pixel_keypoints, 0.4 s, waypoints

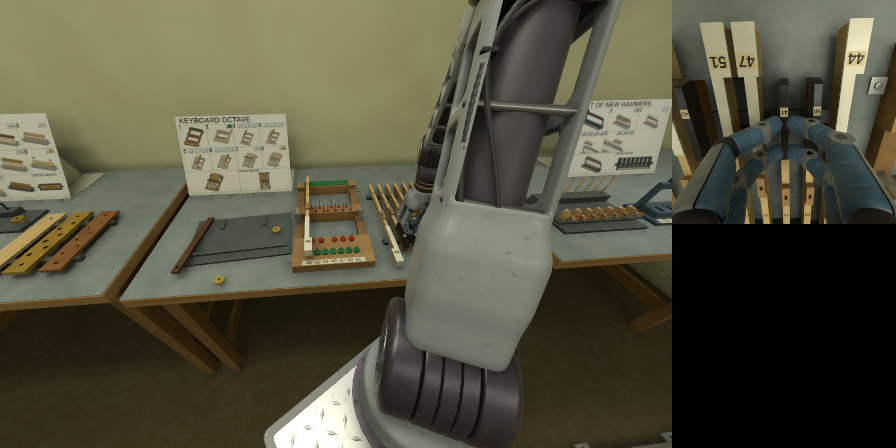R 244 9 716, 0 74 68, -99 8 -9, 3, tips 18 -8 146, 18 10 146, -18 10 146, -18 -9 146. Base. Head -35 43. Camera 542, 0 -74 -68

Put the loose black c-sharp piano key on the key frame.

R587438454579487459575488460t500526484i500463475m500464476r500535476 B500500500
